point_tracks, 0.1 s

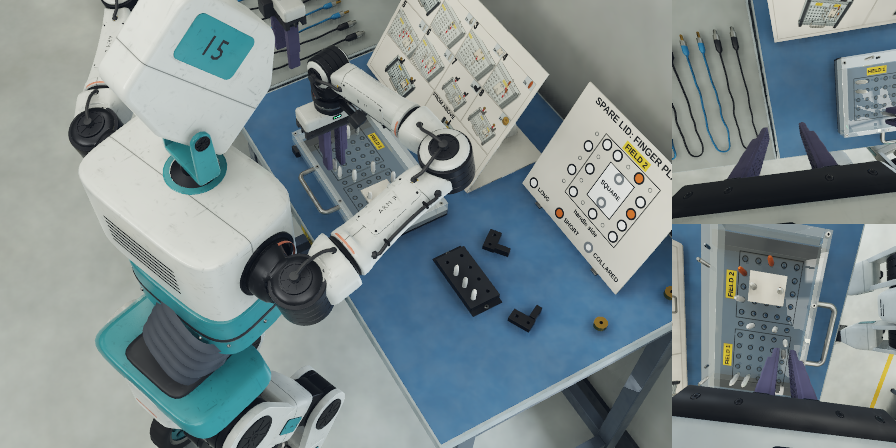R -4 -130 1738, 4 58 82, -88 40 -24, 18. L -103 -364 1821, 4 58 82, 46 71 -53, 56. Base. Camera 1402, -4 -58 -82
0: (330.8, 118.7, 1.640)
1: (341.3, 155.3, 1.743)
2: (324.9, 162.3, 1.733)
10: (281.4, 7.1, 1.724)
11: (294.2, 62.4, 1.802)
12: (278.8, 40.7, 1.841)
base: (0.000, 0.000, 0.000)

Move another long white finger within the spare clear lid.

0: (330.6, 118.5, 1.640)
1: (341.4, 155.0, 1.742)
2: (324.9, 162.1, 1.733)
10: (281.4, 7.2, 1.723)
11: (294.2, 62.4, 1.801)
12: (278.8, 40.7, 1.841)
